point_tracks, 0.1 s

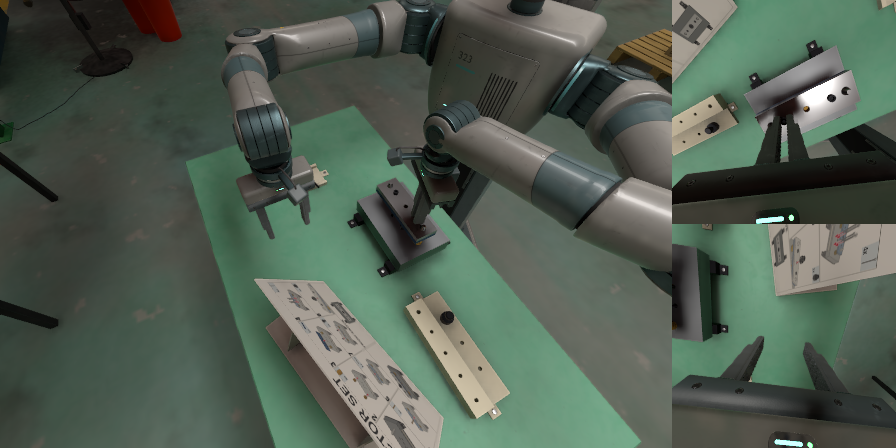R -106 2 660, 1 54 84, -90 38 -23, 72. L 195 -20 710, 2 54 84, -14 -83 53, 10. Base. Camera 741, -1 -54 -84
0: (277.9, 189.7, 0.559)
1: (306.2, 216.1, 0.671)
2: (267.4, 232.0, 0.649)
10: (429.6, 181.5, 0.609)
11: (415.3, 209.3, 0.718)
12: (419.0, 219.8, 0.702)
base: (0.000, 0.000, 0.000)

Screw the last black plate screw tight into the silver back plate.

0: (277.8, 189.6, 0.559)
1: (306.2, 216.0, 0.671)
2: (267.4, 231.9, 0.649)
10: (429.9, 181.3, 0.609)
11: (418.4, 211.2, 0.715)
12: (415.5, 217.4, 0.705)
